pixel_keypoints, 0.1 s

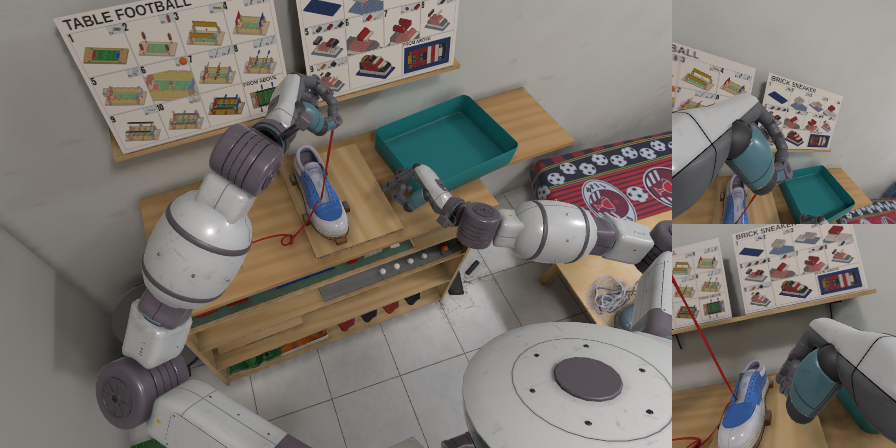R 136 -91 1092, -78 10 62, 0 -99 16, 0, tips 29 54 100, 26 59 153, 9 55 93. L -2 -216 790, 71 -5 70, 36 88 -30, 0, tips 25 -50 133, 29 -65 135, 8 -56 79. Base. Camera 1826, 0 -54 -84

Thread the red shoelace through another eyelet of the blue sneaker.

R593435500t500501500i500501500m500500500 L448290450502314456498301456t501491495i500508496m500500499 B500500500
